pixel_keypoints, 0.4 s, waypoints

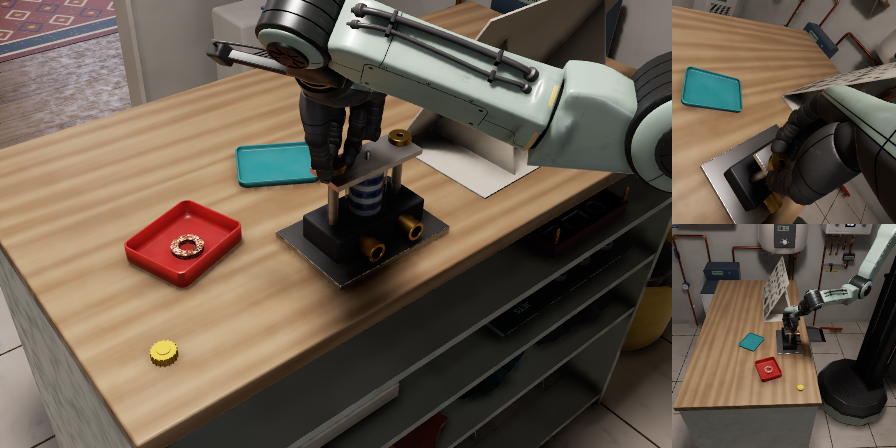R -3 -78 876, -2 78 63, 41 -56 72, 20, tips 20 35 148, 31 74 149, 9 76 150, -13 52 67. Camera 628, 2 -78 -62

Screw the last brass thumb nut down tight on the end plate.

R500270500494418496502389502t501500499i500503500m500502500r500500500
